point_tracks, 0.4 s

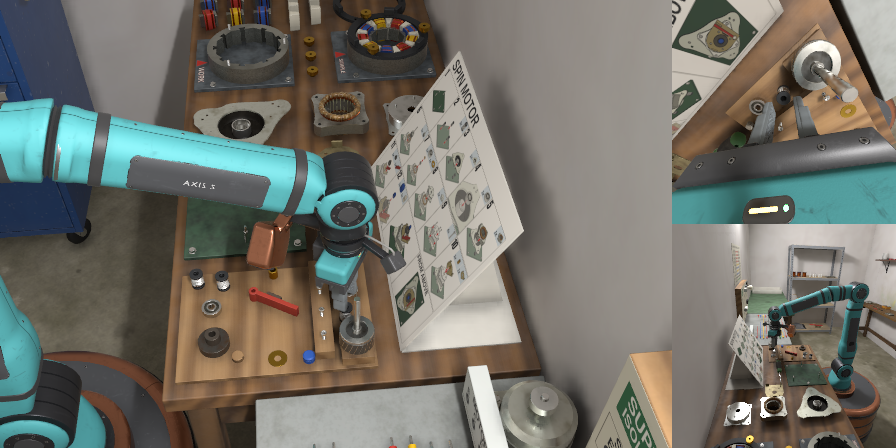R 14 110 1180, 1 69 72, -39 67 -63, 27. Camera 1801, -1 -69 -73
0: (343.7, 241.7, 1.093)
1: (349.7, 282.7, 1.195)
2: (338.2, 304.7, 1.165)

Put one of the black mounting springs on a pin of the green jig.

0: (344.4, 255.9, 1.117)
1: (350.2, 294.9, 1.218)
2: (338.9, 316.8, 1.189)
